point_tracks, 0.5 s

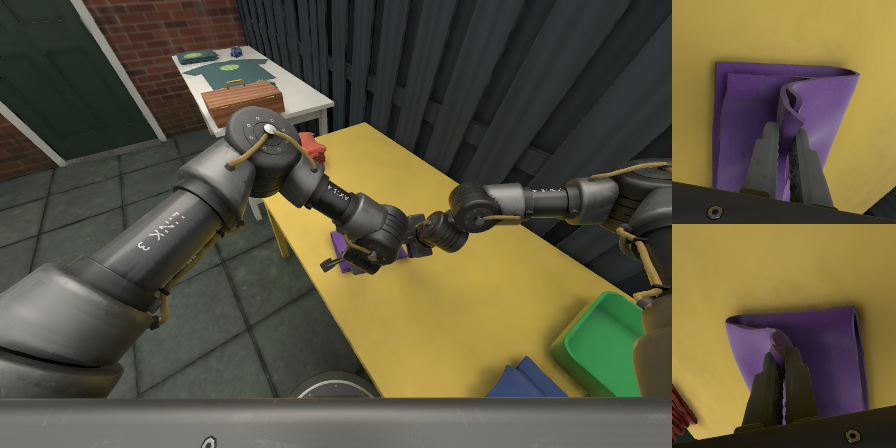R 197 45 694, -19 13 97, 18 98 -10, 5. L 50 79 664, -5 11 99, -18 -98 10, 10. Base. Camera 1417, 0 -65 -76
0: (420.2, 234.2, 0.577)
1: (397.8, 233.5, 0.695)
2: (399.4, 241.3, 0.693)
10: (357.8, 250.0, 0.545)
11: (350.9, 244.4, 0.665)
12: (352.8, 254.6, 0.662)
base: (0.000, 0.000, 0.000)

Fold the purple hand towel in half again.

0: (420.9, 240.9, 0.580)
1: (398.3, 238.3, 0.698)
2: (399.5, 244.7, 0.697)
10: (359.3, 257.1, 0.548)
11: (352.0, 249.6, 0.668)
12: (353.5, 258.1, 0.666)
